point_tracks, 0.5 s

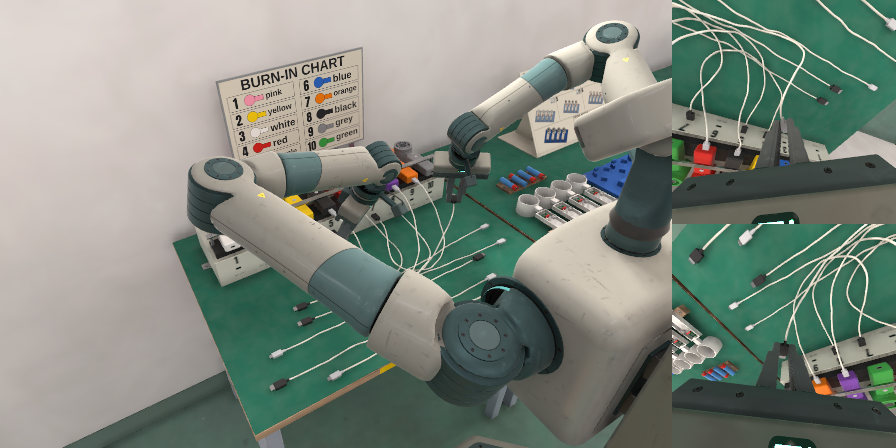R 315 -72 1208, 11 48 87, -99 -6 15, 16. L 10 41 1091, -30 63 72, -46 57 -68, 12. Base. Camera 1657, -5 -78 -62
0: (458.9, 169.5, 1.104)
1: (459.9, 196.2, 1.205)
2: (446.1, 195.5, 1.211)
10: (355.7, 207.5, 1.005)
11: (336.3, 243.8, 1.080)
12: (342.3, 235.9, 1.102)
base: (0.000, 0.000, 0.000)

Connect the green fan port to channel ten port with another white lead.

0: (462.3, 153.1, 1.145)
1: (453.4, 179.5, 1.251)
2: (446.6, 180.7, 1.249)
10: (383.5, 177.1, 1.073)
11: (367.2, 207.9, 1.166)
12: (372.8, 204.7, 1.176)
